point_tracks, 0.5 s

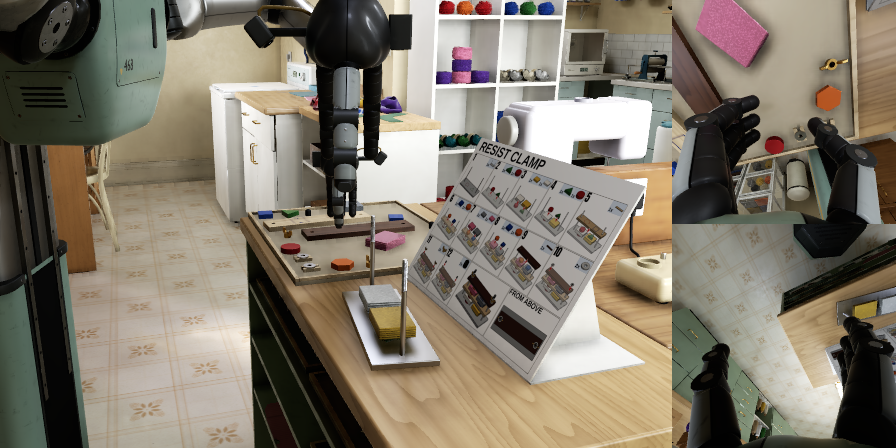R 11 -64 632, 0 96 28, 5 -28 96, 126, tips 0 -75 145, 23 74 147, 0 74 147, -23 74 147. L 9 -20 1349, 2 96 29, -8 30 -95, 56, tips 0 37 145, 23 -36 147, 0 -36 147, -23 -36 147. Base. Camera 461, 0 -96 -28
0: (347.5, 26.1, 0.598)
1: (344.1, 172.1, 0.562)
2: (348.5, 143.4, 0.702)
3: (0.000, -0.075, 0.145)
4: (0.023, 0.074, 0.147)
5: (0.000, 0.074, 0.147)
6: (-0.023, 0.074, 0.147)
10: (338.2, 155.7, 1.314)
11: (338.0, 218.6, 1.313)
12: (340.6, 208.2, 1.385)
13: (0.000, 0.037, 0.145)
14: (0.023, -0.036, 0.147)
15: (0.000, -0.036, 0.147)
16: (-0.023, -0.036, 0.147)
base: (0.000, 0.000, 0.000)

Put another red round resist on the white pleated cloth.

0: (348.8, 26.5, 0.598)
1: (345.5, 172.6, 0.562)
2: (349.6, 143.8, 0.702)
10: (335.1, 172.7, 1.336)
11: (332.2, 234.4, 1.337)
12: (338.6, 223.4, 1.408)
16: (-0.023, -0.035, 0.147)
